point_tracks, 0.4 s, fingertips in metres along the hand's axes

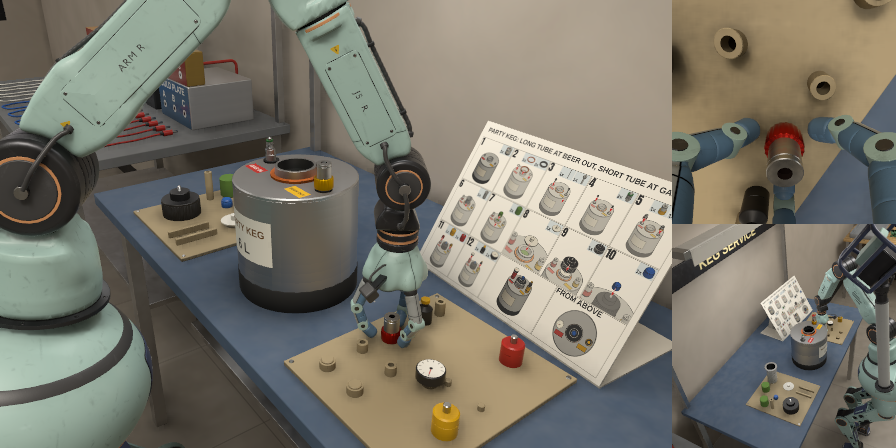R 86 162 901, -1 90 44, -51 -38 77, 44, tips 0 -30 147, 26 14 147, -26 15 147. Base. Camera 556, 1 -90 -43
0: (395.0, 259.9, 0.848)
1: (402.9, 338.1, 0.877)
2: (378.9, 316.7, 0.925)
3 thumb: (0.000, -0.030, 0.147)
4 index: (0.026, 0.014, 0.147)
5 middle: (-0.026, 0.015, 0.147)
base: (0.000, 0.000, 0.000)

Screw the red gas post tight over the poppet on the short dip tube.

0: (395.0, 259.8, 0.848)
1: (396.9, 332.6, 0.888)
2: (384.5, 321.6, 0.913)
3 thumb: (0.000, -0.019, 0.147)
4 index: (0.017, 0.009, 0.147)
5 middle: (-0.017, 0.010, 0.147)
